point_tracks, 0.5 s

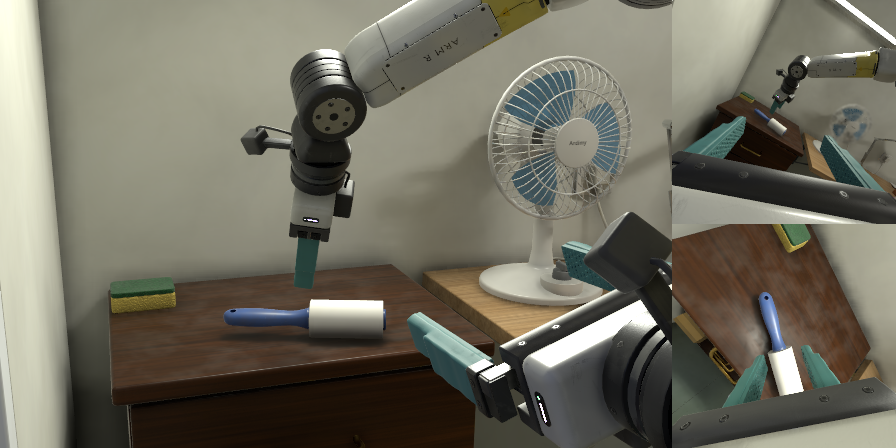R -38 48 990, -11 71 70, 9 -69 72, 52. L 112 49 504, -30 -15 94, 90 -38 22, 110. Camera 396, 0 -97 -23
0: (314.4, 192.1, 0.906)
1: (302.6, 280.6, 0.964)
2: (308.9, 240.5, 1.015)
10: (623.2, 353.5, 0.391)
11: (585.4, 258.4, 0.519)
12: (418.9, 337.4, 0.490)

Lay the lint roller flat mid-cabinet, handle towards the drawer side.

0: (285.7, 219.3, 0.904)
1: (284.2, 303.0, 0.970)
2: (288.7, 259.2, 1.017)
10: (623.1, 353.4, 0.391)
11: (585.7, 258.4, 0.519)
12: (419.0, 337.0, 0.490)
